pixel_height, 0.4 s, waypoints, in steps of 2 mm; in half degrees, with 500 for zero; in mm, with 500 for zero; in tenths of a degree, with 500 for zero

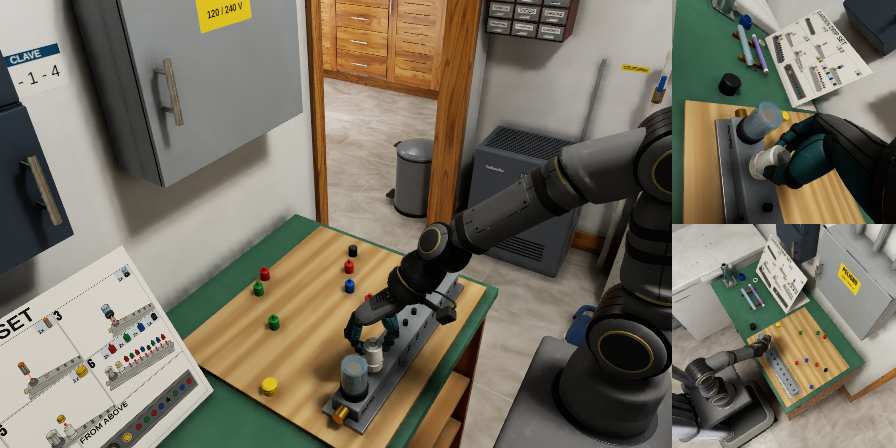R 47 652 591, 0 100 0, -100 0 -7, 24, tips 14 20 104, 19 57 105, 4 57 105. Base. Camera 1579, -1 57 82, 100 2 0

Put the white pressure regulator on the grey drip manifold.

R372345463500559501485t502521494i499486495m500492497 B500500500
